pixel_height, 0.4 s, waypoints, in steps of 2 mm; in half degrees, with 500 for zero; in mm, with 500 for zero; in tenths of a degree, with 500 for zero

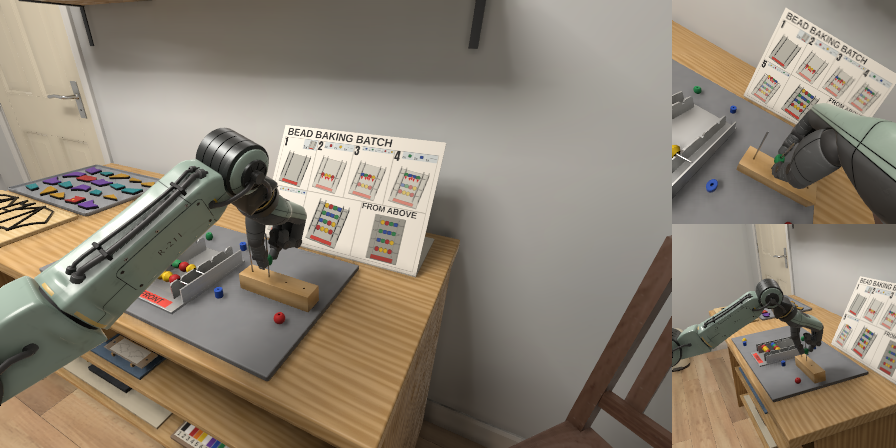R -125 352 566, -15 99 8, 46 0 89, 3, tips 20 41 149, 21 74 150, 8 53 82, -13 50 73. Base. Camera 1208, 0 45 89, 100 -1 0

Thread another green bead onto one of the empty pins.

R269268414500501501504t500496500i499504500m500500500r500500500 B500500500
